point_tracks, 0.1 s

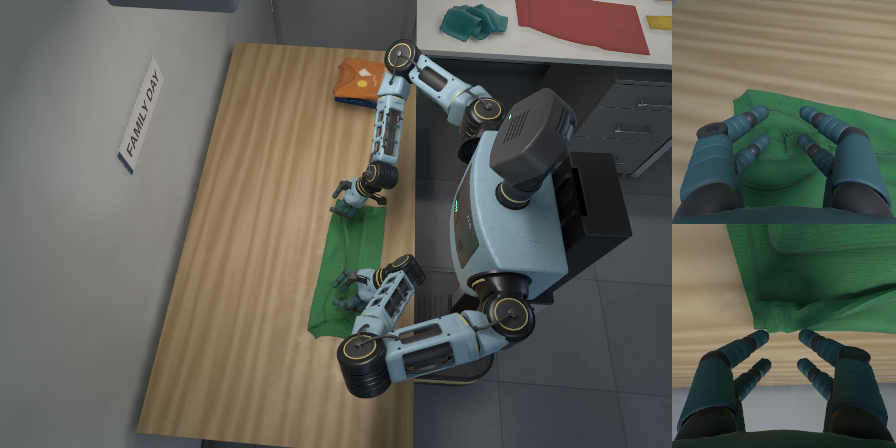R 11 -60 1366, -50 31 81, -17 89 -43, 30, tips 18 -23 131, 19 23 131, -19 23 131, -19 -23 131. L 14 191 1221, -72 34 61, -4 -89 45, 31, tips 19 24 131, 19 -24 131, -19 -24 131, -19 24 131. Base. Camera 2039, 0 -44 -90
0: (360.1, 188.7, 1.269)
1: (339.9, 196.1, 1.377)
2: (337.3, 210.5, 1.356)
3: (0.018, -0.023, 0.131)
4: (0.019, 0.023, 0.131)
5: (-0.019, 0.023, 0.131)
6: (-0.019, -0.023, 0.131)
10: (374.5, 282.1, 1.148)
11: (339.7, 284.5, 1.233)
12: (340.6, 302.7, 1.210)
13: (0.019, 0.024, 0.131)
14: (0.019, -0.024, 0.131)
15: (-0.019, -0.024, 0.131)
16: (-0.019, 0.024, 0.131)
base: (0.000, 0.000, 0.000)

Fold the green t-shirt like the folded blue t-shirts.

0: (357.6, 186.4, 1.261)
1: (339.4, 194.6, 1.372)
2: (336.6, 209.3, 1.350)
10: (370.6, 280.9, 1.136)
11: (338.2, 283.2, 1.227)
12: (338.9, 302.4, 1.204)
13: (0.019, 0.025, 0.131)
